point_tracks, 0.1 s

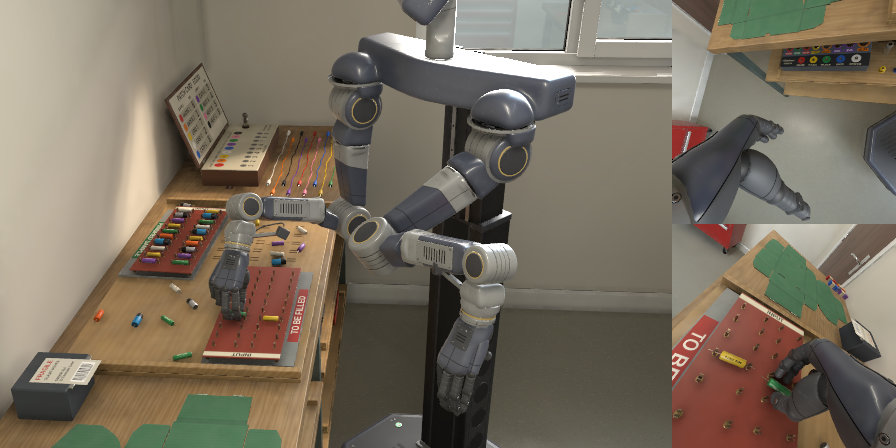R -223 198 1662, 1 89 45, -26 43 -86, 19, tips 15 30 124, 24 64 125, 6 64 125, -9 40 66, -21 39 59. L 233 276 1307, 33 69 65, 68 -65 34, 96, tips 15 12 123, 21 -106 124, 4 -106 125, -13 -107 122, -28 -104 102. Base. Camera 965, -1 -90 -44
0: (233.2, 264.3, 1.609)
1: (240.0, 305.6, 1.679)
2: (233.5, 314.8, 1.646)
3: (0.015, 0.030, 0.124)
4: (0.024, 0.064, 0.125)
5: (0.006, 0.064, 0.125)
6: (-0.009, 0.040, 0.066)
7: (-0.021, 0.039, 0.059)
10: (450.1, 337.9, 1.229)
11: (485.5, 354.2, 1.326)
12: (445.0, 400.8, 1.288)
13: (0.015, 0.012, 0.123)
14: (0.021, -0.106, 0.124)
15: (0.004, -0.106, 0.125)
16: (-0.013, -0.107, 0.122)
17: (-0.028, -0.104, 0.102)
base: (0.000, 0.000, 0.000)

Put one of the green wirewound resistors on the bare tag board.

0: (233.1, 264.6, 1.609)
1: (239.5, 306.4, 1.677)
2: (233.9, 314.4, 1.649)
3: (0.015, 0.034, 0.124)
4: (0.024, 0.061, 0.125)
5: (0.006, 0.061, 0.125)
6: (-0.010, 0.040, 0.066)
10: (449.9, 338.0, 1.229)
11: (485.3, 354.3, 1.326)
12: (444.8, 400.9, 1.287)
